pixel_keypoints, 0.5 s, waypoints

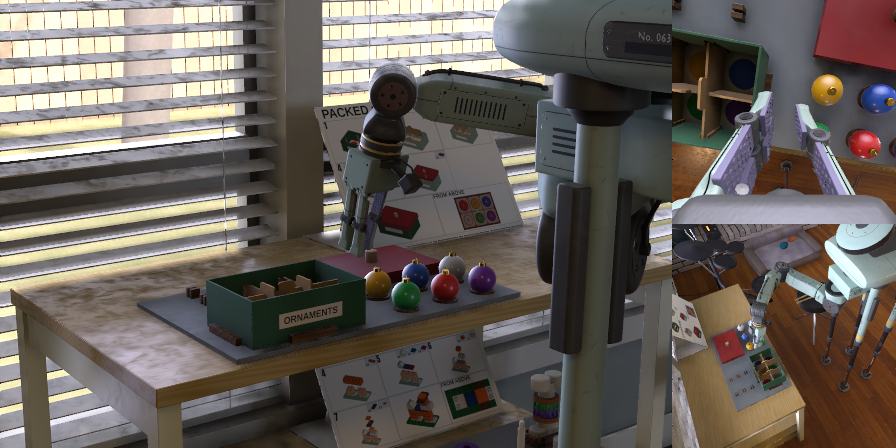R 38 24 1736, -19 90 40, 71 -16 69, 22. Base. Camera 558, 0 -97 -24

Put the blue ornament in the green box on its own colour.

R574408568566519555578511557
